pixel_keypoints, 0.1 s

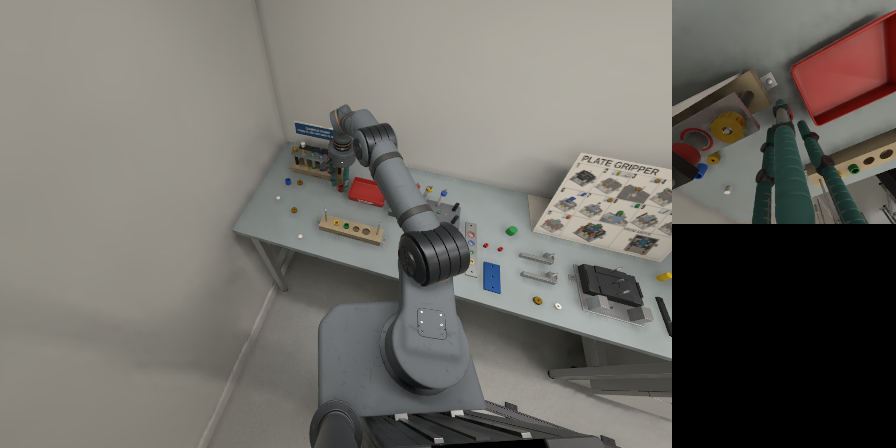R 21 -167 1036, -1 53 85, 100 4 -2, 45. Camera 826, 0 -54 -84

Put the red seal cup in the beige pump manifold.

R505409508496440507512441507
